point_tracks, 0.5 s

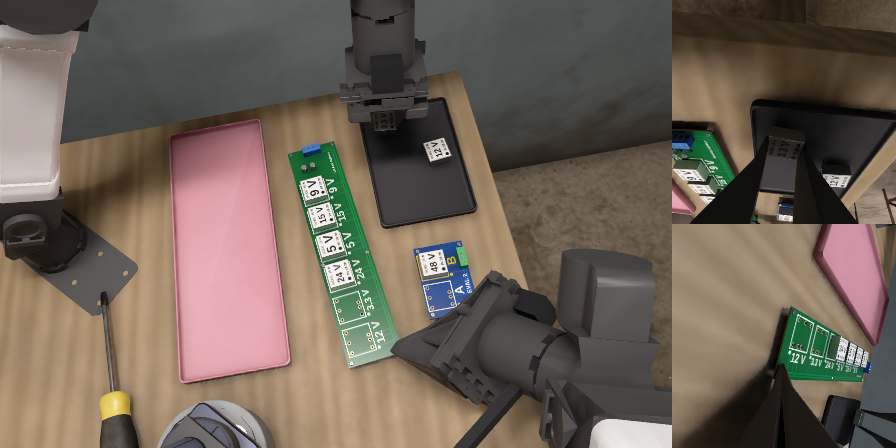R 62 119 538, -55 -17 82, -59 -61 -53, 0. L 54 -120 635, 9 72 69, 100 -6 -6, 24. Camera 562, -9 -41 -91
0: (501.6, 403.8, 0.441)
1: (406.5, 354.7, 0.544)
2: (395.3, 344.2, 0.533)
10: (379.5, 9.9, 0.552)
11: (402.8, 113.6, 0.634)
12: (363.4, 116.6, 0.636)

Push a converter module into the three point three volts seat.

0: (501.6, 403.8, 0.441)
1: (406.5, 354.6, 0.544)
2: (395.3, 344.1, 0.533)
10: (369.1, 29.4, 0.506)
11: (393.2, 135.8, 0.591)
12: (360.8, 139.7, 0.592)
